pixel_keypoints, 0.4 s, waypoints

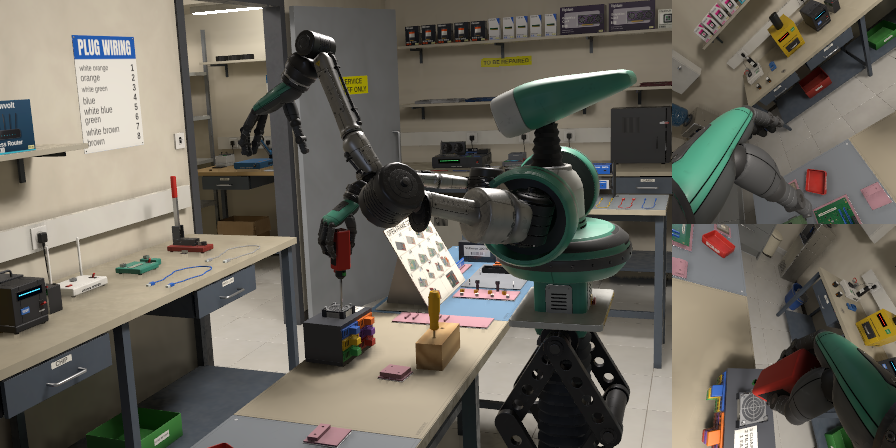R 12 73 2203, 5 98 19, -85 14 -50, 35, tips 16 22 124, 23 72 125, 5 72 125, -12 63 121, -28 67 109. L -117 -151 1664, 6 98 18, 92 2 -40, 96, tips 15 12 123, 21 -106 124, 4 -106 125, -13 -107 122, -28 -104 102. Base. Camera 763, -6 -98 -18

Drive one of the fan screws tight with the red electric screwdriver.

R501478501510541500498545503t506554470i498466486m500478491r501498499l500500500 L437296501467386501416387501 B500500500
